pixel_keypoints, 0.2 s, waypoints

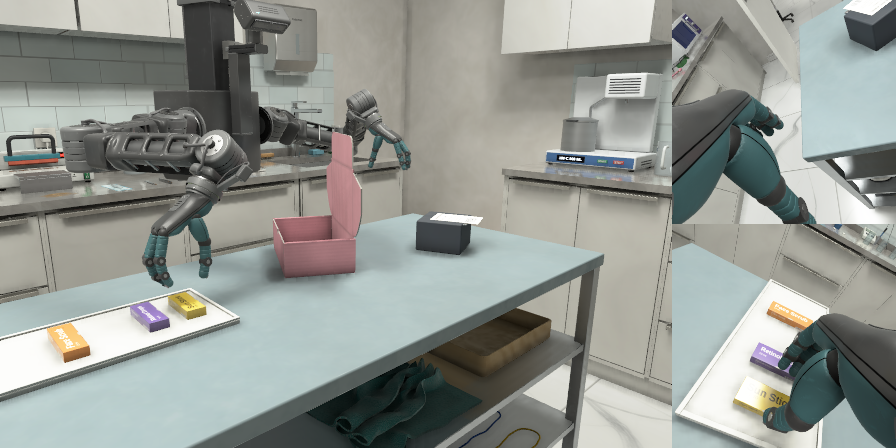R -256 86 854, 12 99 10, -78 16 -60, 48, tips 15 16 124, 21 78 126, 4 78 126, -12 79 122. L 166 -190 1624, 0 97 24, -89 -11 45, 96, tips 15 12 123, 21 -106 124, 4 -106 125, -13 -107 122. Base. Camera 356, -1 -97 -24

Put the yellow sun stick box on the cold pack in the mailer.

R339487505366585502333597507t500504500i500496500m500497500r500495500 L551355500 B500500500
